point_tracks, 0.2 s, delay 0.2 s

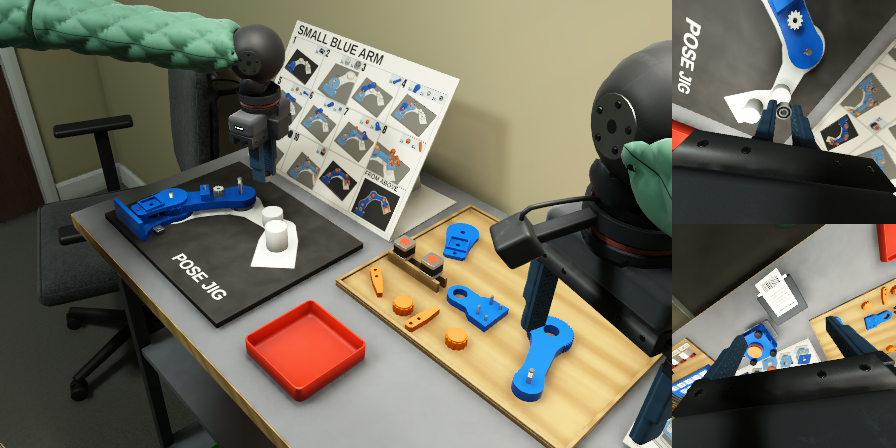R 193 109 477, -1 82 58, -42 -53 74, 110. L -123 -90 1067, -1 82 58, 51 -50 71, 21. Base. Camera 663, 1 -81 -58
0: (629.5, 239.8, 0.407)
1: (652.8, 430.0, 0.428)
2: (530.7, 311.0, 0.525)
10: (259.0, 106.0, 0.997)
11: (270.3, 165.4, 1.081)
12: (256.4, 175.7, 1.052)
base: (0.000, 0.000, 0.000)

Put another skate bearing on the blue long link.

0: (628.0, 238.6, 0.408)
1: (651.3, 428.6, 0.429)
2: (529.6, 310.0, 0.525)
10: (232.2, 97.3, 1.040)
11: (241.8, 157.3, 1.117)
12: (235.1, 162.1, 1.103)
base: (0.000, 0.000, 0.001)
